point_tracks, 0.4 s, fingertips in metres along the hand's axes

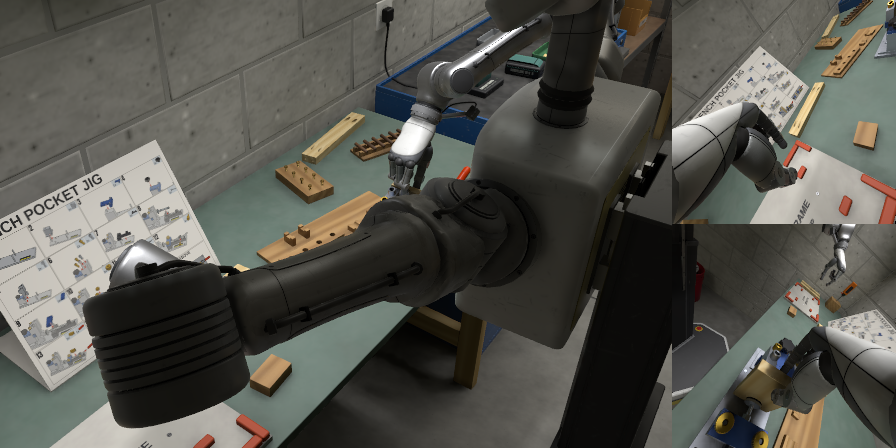R 158 -69 1465, 0 81 58, -61 46 -65, 14, tips 15 29 134, 16 72 135, 7 47 72, -11 45 65. L -249 167 1043, 0 81 59, 37 55 -75, 20, tips 14 -26 134, 17 -76 135, 7 -47 80, -11 -43 71. Base. Camera 1806, 0 -81 -59
0: (414.1, 139.5, 1.395)
1: (414.5, 186.4, 1.476)
2: (405.7, 193.5, 1.454)
3 thumb: (0.015, 0.029, 0.134)
4 index: (0.016, 0.072, 0.135)
5 middle: (0.007, 0.047, 0.072)
6 ring: (-0.011, 0.045, 0.065)
10: (155.7, 273.4, 0.972)
11: (170.7, 343.9, 1.028)
12: (165.6, 326.1, 1.058)
13 thumb: (0.014, -0.026, 0.134)
14 index: (0.017, -0.076, 0.135)
15 middle: (0.007, -0.047, 0.080)
16 ring: (-0.011, -0.043, 0.071)
base: (0.000, 0.000, 0.000)

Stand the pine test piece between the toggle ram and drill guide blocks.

0: (414.4, 136.1, 1.390)
1: (414.8, 183.4, 1.471)
2: (406.0, 190.4, 1.449)
5 middle: (0.007, 0.047, 0.078)
6 ring: (-0.011, 0.044, 0.071)
10: (155.8, 273.3, 0.972)
11: (170.8, 343.7, 1.028)
12: (165.8, 326.1, 1.058)
13 thumb: (0.015, -0.026, 0.134)
14 index: (0.017, -0.075, 0.135)
